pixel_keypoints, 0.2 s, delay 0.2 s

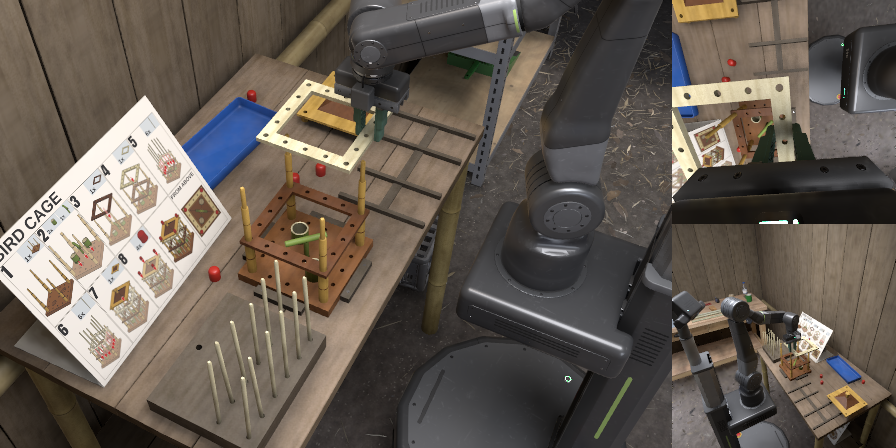R 57 -158 1252, 0 66 75, 89 34 -30, 23. Base. Camera 1081, 0 -67 -75

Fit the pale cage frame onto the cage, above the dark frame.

R516313460509397460520403465 B500500500
